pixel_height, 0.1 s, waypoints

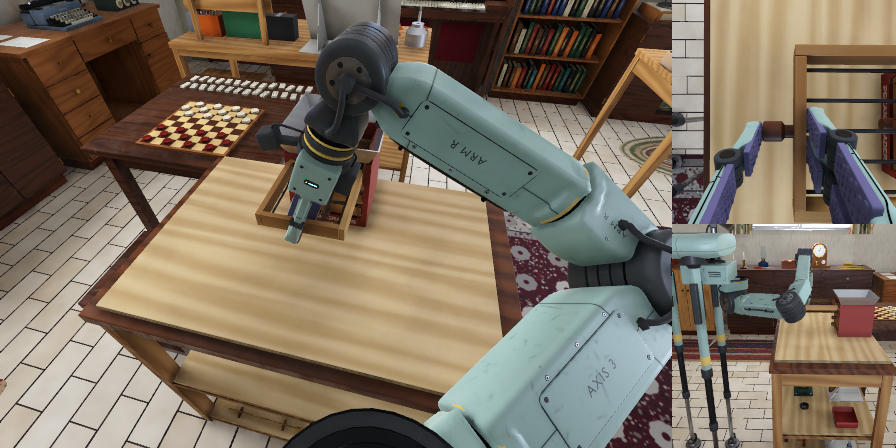R -57 347 345, -32 94 9, 24 -1 97, 37. Base. Camera 537, 0 71 70, 100 0 0

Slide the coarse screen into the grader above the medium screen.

R304206191501500500463 B500500500
